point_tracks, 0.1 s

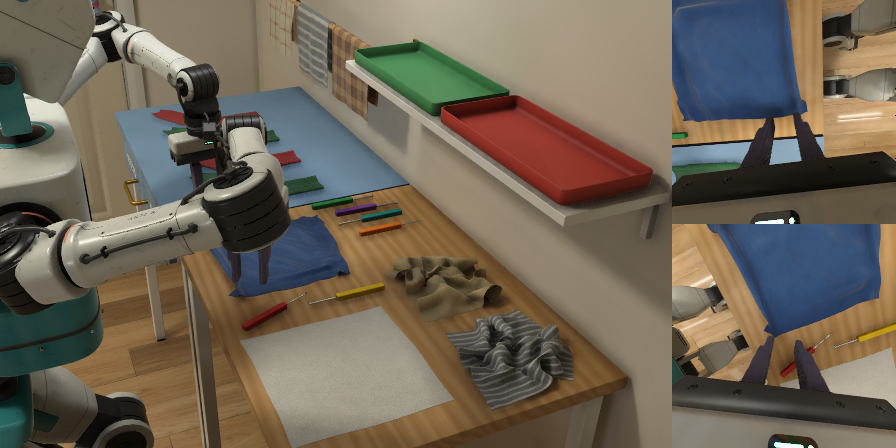R -146 85 1293, -2 86 52, 99 8 -11, 36. L -238 -24 1483, 4 89 45, -90 23 -38, 33. Base. Camera 1554, 0 -87 -50
0: (246.2, 212.2, 1.231)
1: (233.3, 271.4, 1.296)
2: (265.4, 274.4, 1.290)
10: (206.3, 153.5, 1.429)
11: (200.6, 213.7, 1.473)
12: (226.4, 207.6, 1.493)
base: (0.000, 0.000, 0.000)

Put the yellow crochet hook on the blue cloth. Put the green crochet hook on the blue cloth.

0: (258.0, 210.2, 1.224)
1: (245.8, 269.3, 1.291)
2: (275.5, 273.9, 1.280)
10: (214.2, 147.3, 1.437)
11: (210.1, 208.5, 1.477)
12: (234.2, 200.8, 1.503)
